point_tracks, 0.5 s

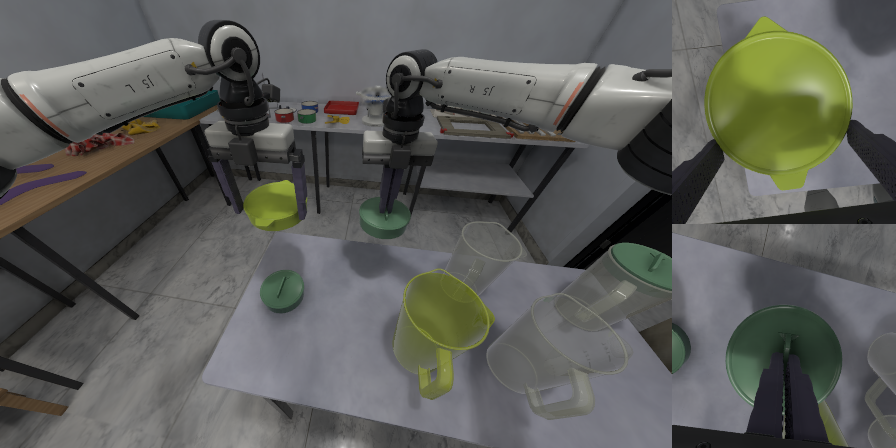R 116 -41 522, 0 73 68, 100 5 -4, 4. L -136 -31 463, 0 73 68, 99 9 -10, 126. Base. Head 0 43. Camera 1348, 0 -73 -68
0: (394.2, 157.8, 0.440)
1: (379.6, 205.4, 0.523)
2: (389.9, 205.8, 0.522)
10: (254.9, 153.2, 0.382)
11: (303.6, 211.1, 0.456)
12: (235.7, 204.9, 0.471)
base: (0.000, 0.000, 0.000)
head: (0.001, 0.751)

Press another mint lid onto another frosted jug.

0: (411.7, 130.6, 0.414)
1: (394.4, 185.4, 0.496)
2: (403.5, 185.6, 0.496)
10: (273.3, 147.9, 0.375)
11: (318.4, 202.8, 0.460)
12: (251.3, 205.6, 0.455)
